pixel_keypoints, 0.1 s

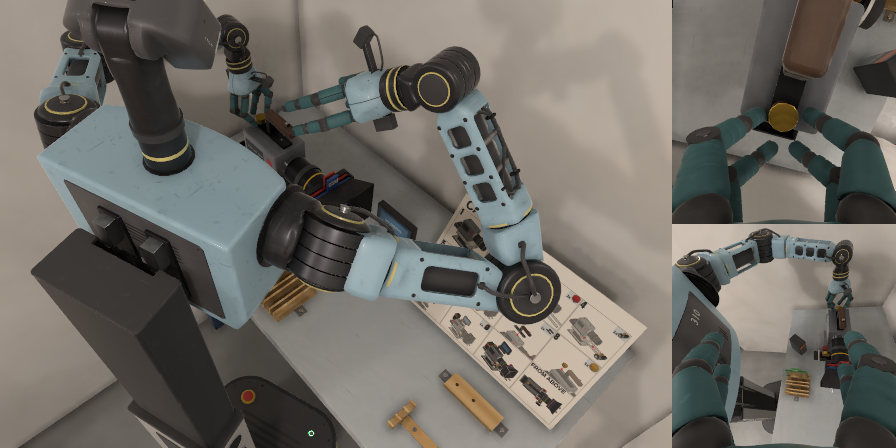R -19 -185 820, -72 -1 69, 62 -45 64, 112, tips 19 -66 131, 19 66 131, -19 66 131, -19 -66 131. L -207 -277 1343, 14 69 71, -55 65 -52, 34, tips 19 25 131, 19 -25 131, -19 -14 128, -19 13 128. Base. Camera 1113, 0 -62 -78

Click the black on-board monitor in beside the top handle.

R547303500459342500512302500 L406274500411346499426327502t499502500i500498500m500488503r500513503 B500500500
